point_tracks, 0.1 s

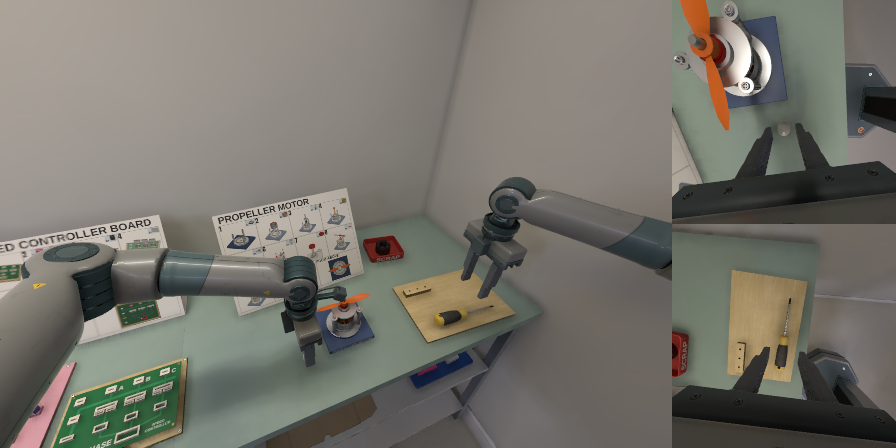R 362 158 687, 0 82 57, 30 54 -78, 52. L -73 320 658, 0 82 57, 36 53 -77, 43. Base. Camera 667, 0 -82 -57
0: (488.8, 248.3, 0.618)
1: (464.1, 273.8, 0.715)
2: (483.8, 293.9, 0.658)
10: (302.6, 321.3, 0.590)
11: (309.5, 362.3, 0.634)
12: (302.6, 339.7, 0.683)
base: (0.000, 0.000, 0.000)

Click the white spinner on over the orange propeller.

0: (488.7, 248.3, 0.618)
1: (464.0, 273.8, 0.715)
2: (483.7, 293.9, 0.658)
10: (303.1, 324.7, 0.599)
11: (310.1, 364.8, 0.643)
12: (303.2, 342.2, 0.692)
